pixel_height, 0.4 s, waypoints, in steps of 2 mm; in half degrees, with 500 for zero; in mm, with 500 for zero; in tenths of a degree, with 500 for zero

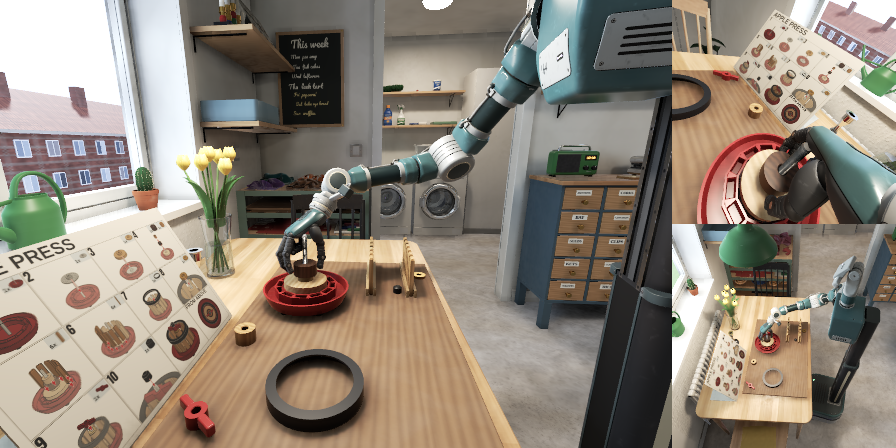R -80 284 729, 6 98 -20, -92 -2 -39, 61, tips 15 8 124, 24 84 125, 6 84 125, -10 40 59, -22 40 52. Base. Camera 1136, 0 24 97, 100 1 0

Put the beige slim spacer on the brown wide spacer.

R303253441500500500501t500499500i500500500m500500500r500500504l501499507 B500500500
